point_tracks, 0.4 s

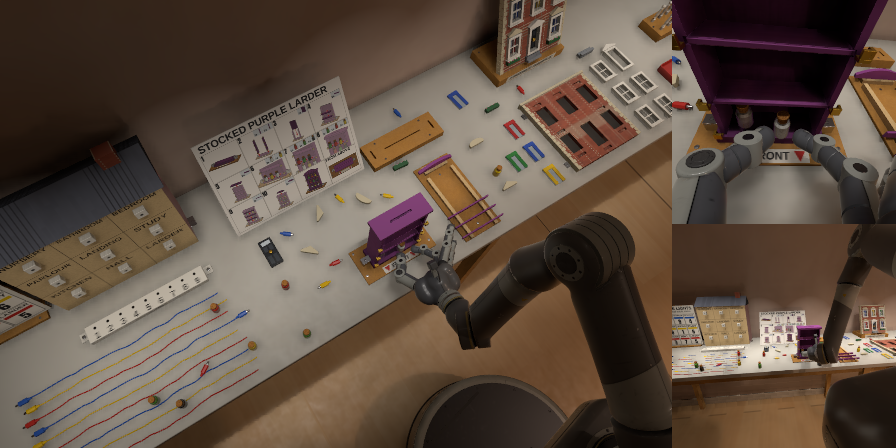R 196 82 1307, -40 -54 74, 88 -45 14, 19, tips 0 -23 176, 30 124 158, 0 20 178, -30 123 159. Base. Camera 1300, 0 -39 -92
0: (434.0, 282.9, 1.219)
1: (402.9, 257.5, 1.304)
2: (415.6, 250.7, 1.310)
3: (0.000, -0.023, 0.176)
4: (0.030, 0.124, 0.158)
5: (0.000, 0.020, 0.178)
6: (-0.030, 0.123, 0.159)
base: (0.000, 0.000, 0.000)

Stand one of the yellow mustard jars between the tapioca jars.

0: (434.0, 282.9, 1.219)
1: (405.3, 256.2, 1.305)
2: (413.2, 252.0, 1.309)
3: (0.000, -0.016, 0.175)
4: (0.030, 0.123, 0.158)
5: (0.000, 0.011, 0.176)
6: (-0.030, 0.124, 0.158)
base: (0.000, 0.000, -0.001)
